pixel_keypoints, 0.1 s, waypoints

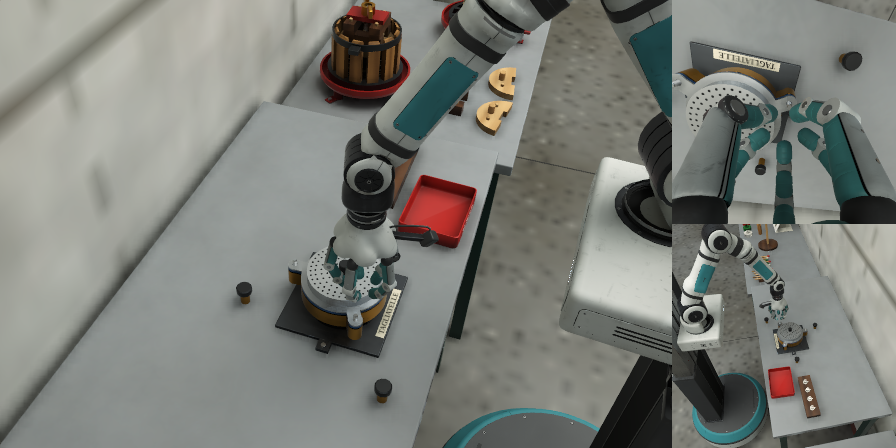R 44 98 1128, -1 73 69, -88 32 -36, 32, tips 0 -24 146, 22 -8 146, 14 19 146, -14 20 146, -23 -7 146. Base. Camera 1010, 2 -72 -69

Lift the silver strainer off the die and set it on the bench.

R511472553525542548495553553t500500500i501499501m501501501r500500500l499500501 B500500500
